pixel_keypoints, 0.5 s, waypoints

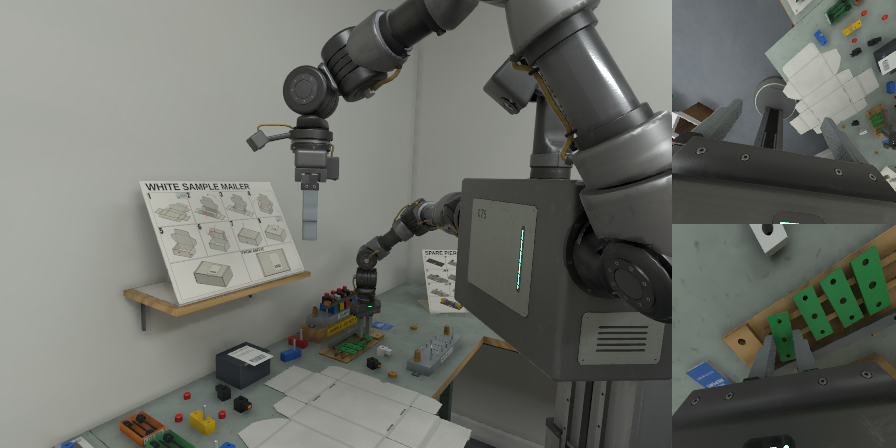R 103 398 1439, -3 99 12, -81 5 -59, 25. L -44 5 636, -3 99 12, -8 -12 99, 110. Camera 605, 3 -99 -12

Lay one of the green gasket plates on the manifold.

R574613424575662424570666424 L474391499472496499473511499
